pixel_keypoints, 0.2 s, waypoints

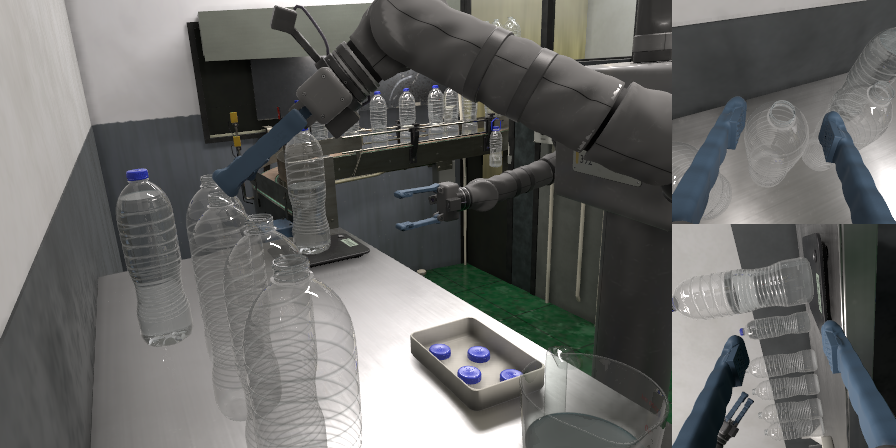R 171 -34 1316, -92 19 -35, 8 95 29, 70. L -115 -63 614, -76 60 25, 8 -29 95, 70. Camera 437, -8 -95 -29

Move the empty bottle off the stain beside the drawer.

R604467500564454500566503500 L520270473449366477435382473
